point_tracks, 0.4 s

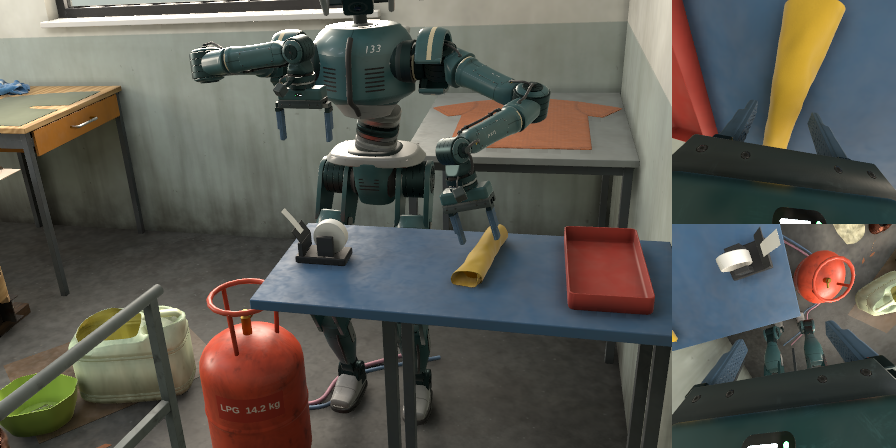R -73 -217 1752, 7 91 40, -94 -7 33, 110. L 326 28 1632, 33 91 27, -84 14 53, 72. Base. Camera 769, -7 -91 -40
0: (300.7, 86.0, 1.704)
1: (330.0, 135.4, 1.731)
2: (280.7, 133.7, 1.773)
10: (463.3, 186.9, 1.600)
11: (459.3, 237.9, 1.657)
12: (497.1, 232.5, 1.608)
base: (0.000, 0.000, 0.000)

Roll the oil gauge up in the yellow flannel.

0: (300.8, 86.3, 1.704)
1: (330.1, 135.6, 1.731)
2: (280.8, 133.9, 1.773)
10: (511.1, 197.4, 1.558)
11: (469.8, 229.6, 1.634)
12: (505.7, 249.5, 1.614)
